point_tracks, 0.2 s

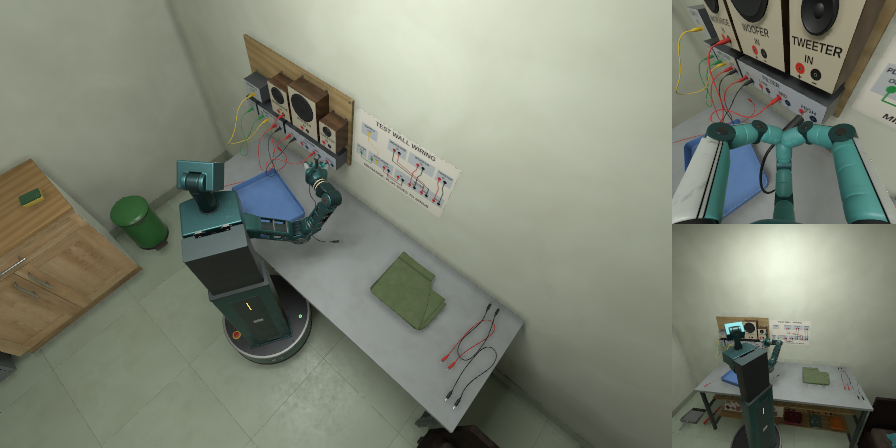R -85 -255 1571, -3 -55 84, 84 43 32, 0, tips 0 -9 138, 5 3 134, -9 5 138. Base. Camera 1620, 0 -52 -86
0: (315.5, 177.2, 1.470)
1: (313.9, 164.1, 1.567)
2: (317.8, 166.3, 1.574)
3: (0.000, -0.009, 0.138)
4: (0.005, 0.003, 0.134)
5: (-0.009, 0.005, 0.138)
base: (0.000, 0.000, 0.000)

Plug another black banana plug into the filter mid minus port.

0: (310.0, 175.5, 1.522)
1: (307.9, 163.8, 1.622)
2: (314.7, 167.6, 1.631)
3: (0.000, 0.011, 0.120)
4: (-0.015, -0.008, 0.113)
5: (0.017, -0.010, 0.110)
